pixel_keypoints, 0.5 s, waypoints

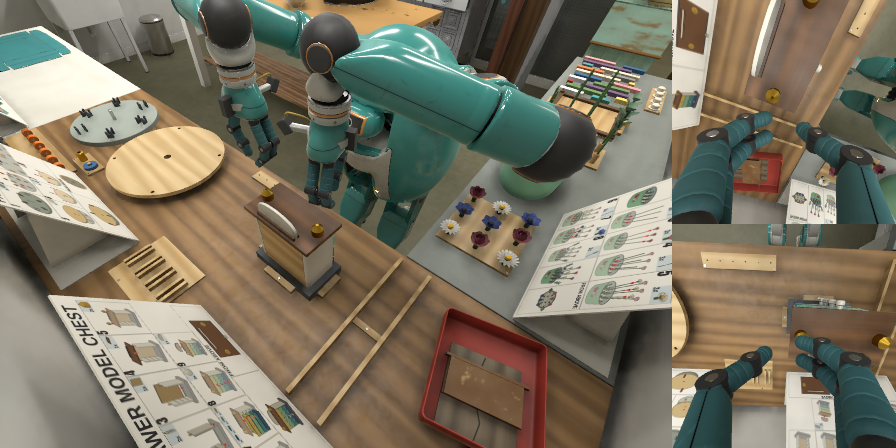R -164 -143 632, -1 66 75, 82 44 -37, 25, tips 0 -22 146, 12 20 146, -12 20 147. L -12 -58 551, -2 65 76, 37 -70 61, 25, tips 0 22 146, 12 -21 147, -12 -20 146. Base. Camera 668, 1 -65 -76

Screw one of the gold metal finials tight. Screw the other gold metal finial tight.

done
